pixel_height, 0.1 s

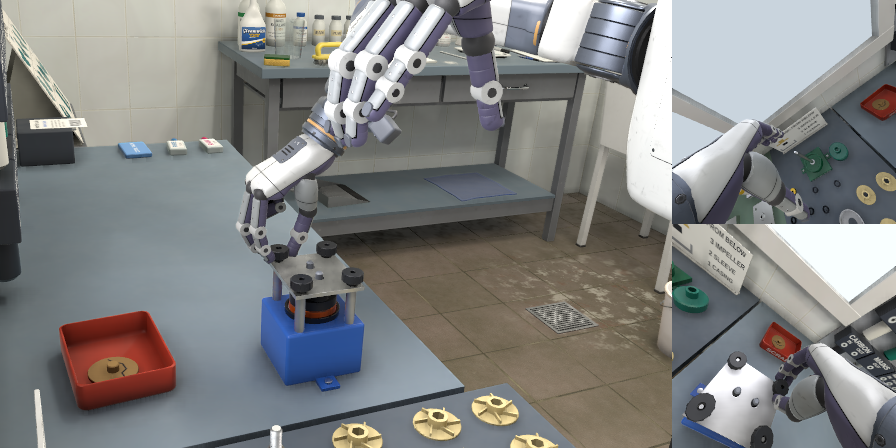R -46 365 799, 0 100 -1, -92 0 -40, 16, tips 14 31 124, 23 63 126, 6 62 125, -10 43 56, -22 42 51. L 64 114 476, 0 100 0, 92 0 40, 96, tips 15 12 123, 21 -106 124, 4 -106 125, -13 -107 122, -28 -104 102. Base. Camera 505, 2 38 92, 100 -6 0

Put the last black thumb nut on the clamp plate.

R278247140500543500486t503521492i498489496m500490496r500500500l500500500 L419117391 B500500500
